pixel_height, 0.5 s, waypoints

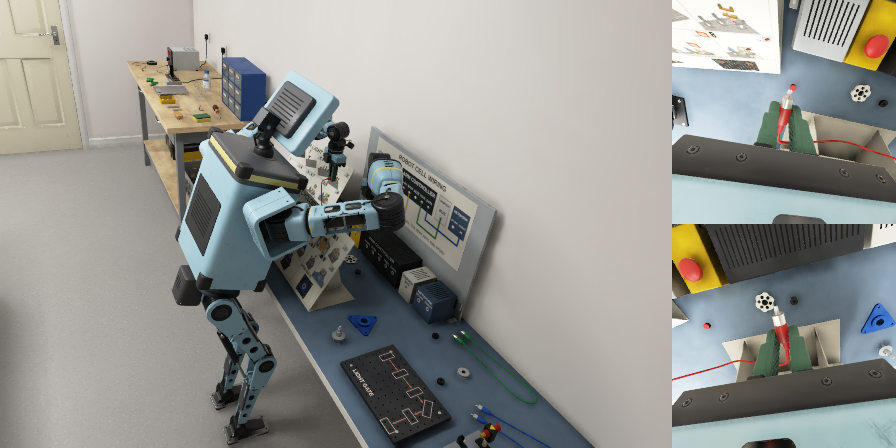R 237 891 1576, 0 100 0, 48 0 -88, 13. L 89 894 1849, -1 100 2, 48 2 -88, 13. Base. Camera 1156, 6 52 85, 99 -12 0

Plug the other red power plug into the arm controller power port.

R357237109500500500487 L330206124500501500487 B500500500
